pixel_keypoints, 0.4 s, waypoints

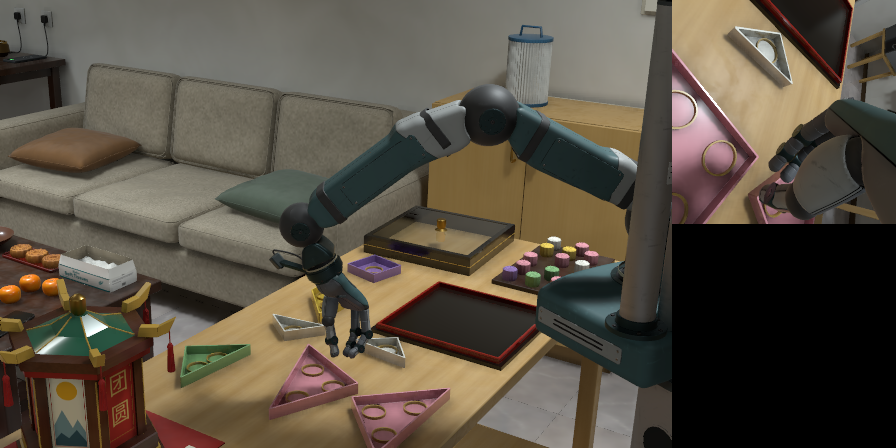R 11 219 1620, -8 99 -6, 83 10 55, 13, tips 15 33 125, 21 61 125, 4 61 125. Base. Camera 834, 1 -94 -33

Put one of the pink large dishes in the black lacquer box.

R511583499499684500512685498t500500500i500500500m500499500 B521500500
